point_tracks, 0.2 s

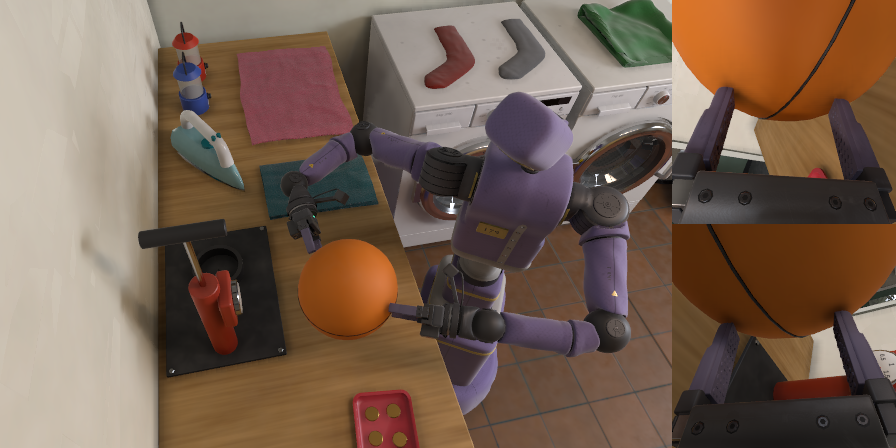R -43 62 1084, 30 86 -41, -25 -34 -91, 68. L 122 176 1005, -97 -12 23, 18 30 94, 68. Camera 1904, 2 -60 -80
0: (300.0, 204.9, 1.133)
1: (320.6, 257.3, 1.123)
2: (309.0, 245.6, 1.044)
10: (456.2, 319.8, 0.977)
11: (396.9, 312.9, 1.046)
12: (393.9, 307.0, 0.963)

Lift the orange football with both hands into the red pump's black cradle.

0: (302.0, 203.4, 1.111)
1: (324.2, 256.4, 1.106)
2: (314.2, 245.3, 1.025)
10: (452.8, 312.3, 0.964)
11: (394.0, 305.7, 1.037)
12: (389.2, 297.9, 0.956)
